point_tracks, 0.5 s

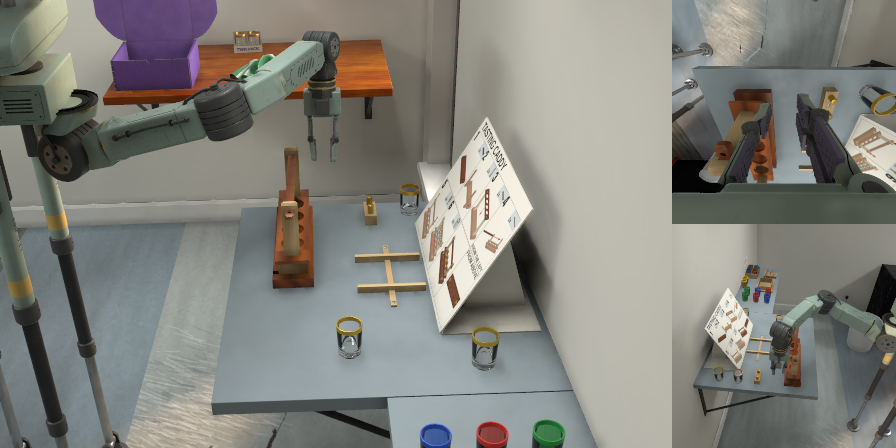R -29 -169 1906, 2 93 36, 100 -3 1, 32. Base. Camera 942, -2 -87 -49
0: (321.2, 100.7, 1.862)
1: (311.4, 151.4, 1.906)
2: (333.6, 150.8, 1.906)
base: (0.000, 0.000, 0.000)

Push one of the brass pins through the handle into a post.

0: (361.5, 128.0, 1.848)
1: (350.7, 176.0, 1.907)
2: (373.1, 175.3, 1.907)
